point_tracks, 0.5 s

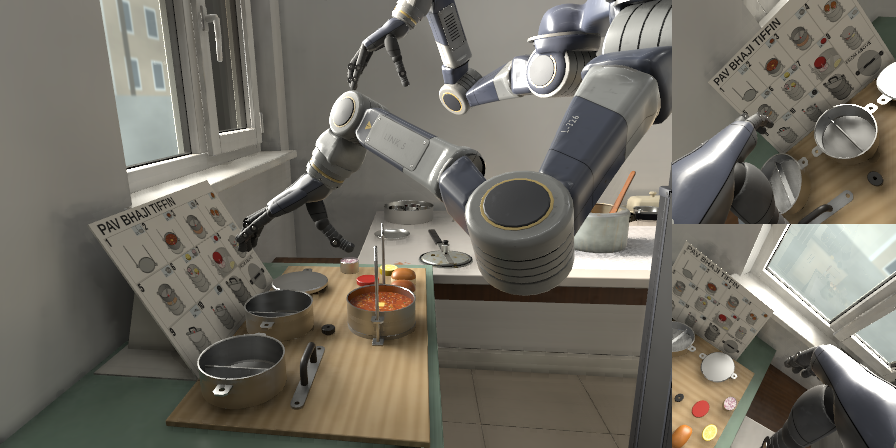R 97 -319 1055, 5 97 25, -98 0 18, 96, tips 15 -12 123, 21 106 124, 4 106 125, -13 107 122, -28 104 102. L -60 48 754, 5 97 25, 96 2 -27, 96, tips 15 37 106, 21 -130 107, 4 -131 108, -13 -131 104, -31 -125 83. Base. Camera 429, -5 -97 -25
0: (376.7, 24.8, 1.025)
1: (404.0, 80.3, 1.044)
2: (352.6, 83.2, 1.066)
3: (0.015, -0.012, 0.123)
4: (0.021, 0.106, 0.124)
5: (0.004, 0.106, 0.125)
6: (-0.013, 0.107, 0.122)
7: (-0.028, 0.104, 0.102)
10: (292.3, 179.0, 0.725)
11: (332.1, 253.9, 0.739)
12: (264.5, 251.2, 0.770)
13: (0.015, 0.037, 0.106)
14: (0.021, -0.130, 0.107)
15: (0.004, -0.131, 0.108)
16: (-0.013, -0.131, 0.104)
17: (-0.031, -0.125, 0.083)
base: (0.000, 0.000, 0.000)

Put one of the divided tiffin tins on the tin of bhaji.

0: (376.7, 24.8, 1.025)
1: (404.0, 80.2, 1.044)
2: (352.6, 83.2, 1.065)
10: (234.7, 220.6, 0.672)
11: (276.9, 301.7, 0.684)
12: (209.2, 294.0, 0.722)
15: (0.004, -0.130, 0.108)
17: (-0.030, -0.125, 0.083)
